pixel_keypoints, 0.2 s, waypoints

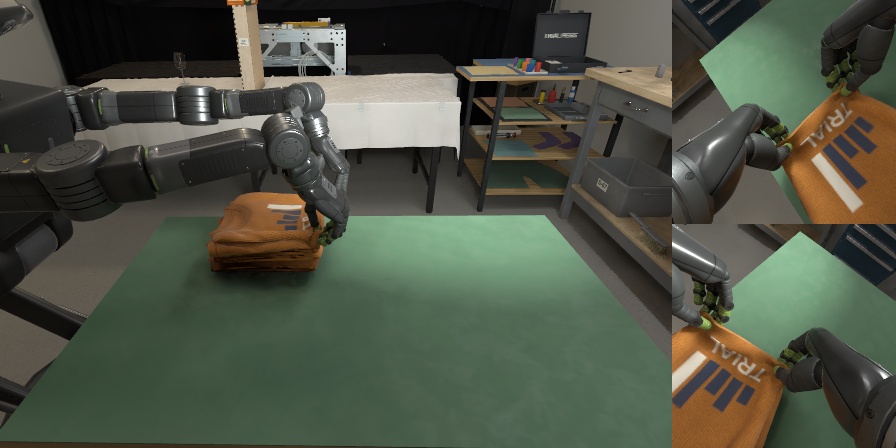R -34 12 799, -27 70 66, 96 16 22, 0, tips 20 44 123, 21 60 126, 4 56 125, -12 51 122, -27 53 110. L -34 -60 921, -30 89 34, -92 -36 14, 2, tips 16 -43 122, 21 -60 125, 4 -59 125, -12 -54 122, -28 -55 109. Base. Camera 510, -2 -86 -51

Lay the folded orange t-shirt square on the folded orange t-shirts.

R500443505479510504489513504t498521490i499482493m500493497r500500500l500501500 L502389503483461503488465504t502481491i499515494m500508496r500501499l500500500 B500500500
